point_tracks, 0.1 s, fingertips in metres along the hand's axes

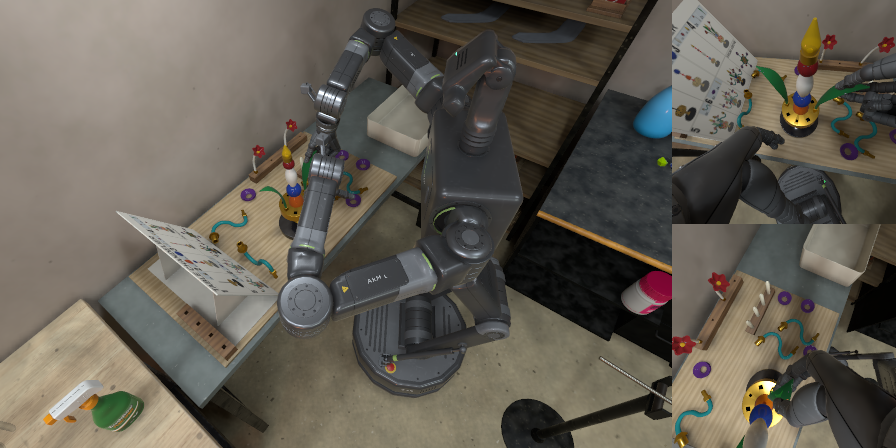R -79 -196 1098, -58 69 43, 53 -9 84, 2, tips 15 38 124, 23 54 125, 6 54 125, -10 43 56, -21 40 52. L -10 -60 1004, 52 22 83, 85 -23 -47, 96, tips 15 12 123, 23 -106 124, 6 -106 125, -10 -40 66, -22 -39 60. Base. Camera 1876, -4 -59 -80
0: (331.5, 126.4, 1.046)
1: (306.8, 158.1, 1.089)
2: (311.0, 158.6, 1.107)
3 thumb: (0.015, 0.038, 0.124)
4 index: (0.023, 0.054, 0.125)
5 middle: (0.006, 0.054, 0.125)
6 ring: (-0.010, 0.043, 0.056)
7 little: (-0.021, 0.040, 0.052)
10: (306.1, 188.2, 0.905)
11: (349.4, 195.6, 0.977)
12: (314.1, 206.5, 1.031)
13 thumb: (0.015, 0.012, 0.123)
14 index: (0.023, -0.106, 0.124)
15 middle: (0.006, -0.106, 0.125)
16 ring: (-0.010, -0.040, 0.066)
17 little: (-0.022, -0.039, 0.060)
base: (0.000, 0.000, 0.000)

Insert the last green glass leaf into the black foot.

0: (331.5, 127.9, 1.050)
1: (307.1, 159.4, 1.093)
2: (310.9, 159.8, 1.110)
3 thumb: (0.017, 0.054, 0.118)
4 index: (0.022, 0.047, 0.122)
5 middle: (0.006, 0.046, 0.121)
6 ring: (-0.010, 0.042, 0.056)
7 little: (-0.020, 0.040, 0.053)
10: (306.0, 188.2, 0.905)
11: (349.4, 195.7, 0.977)
12: (314.0, 206.5, 1.032)
16 ring: (-0.010, -0.040, 0.067)
17 little: (-0.021, -0.039, 0.060)
